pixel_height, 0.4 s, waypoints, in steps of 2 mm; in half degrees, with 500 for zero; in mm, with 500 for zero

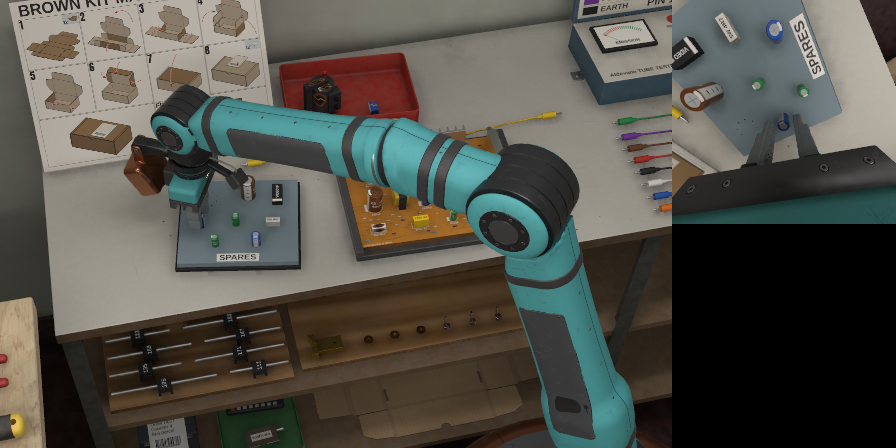R -221 1438 1197, 0 100 0, -23 0 -97, 26. Camera 2287, 0 77 63, 100 -1 0

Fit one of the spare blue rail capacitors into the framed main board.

R199218417500500500500
